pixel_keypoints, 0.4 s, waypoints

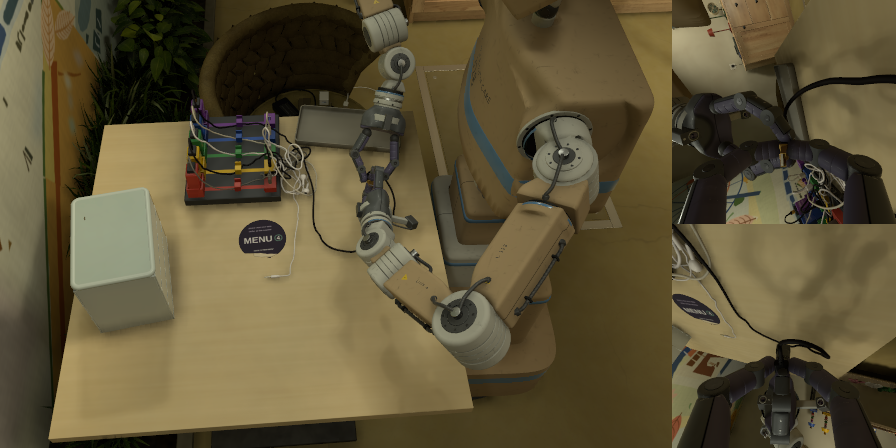R 74 -97 1323, -21 97 16, 97 18 18, 9, tips 0 -16 145, 0 10 146. L 72 -95 1324, -3 -62 78, -25 76 60, 2, tips 0 10 129, 0 -9 131. Base. Camera 1124, 1 -57 -82

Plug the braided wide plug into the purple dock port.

R547345500530427501539430500t500537475i500452458 L538483500531439501535423499t500503500i500497500 B500500500
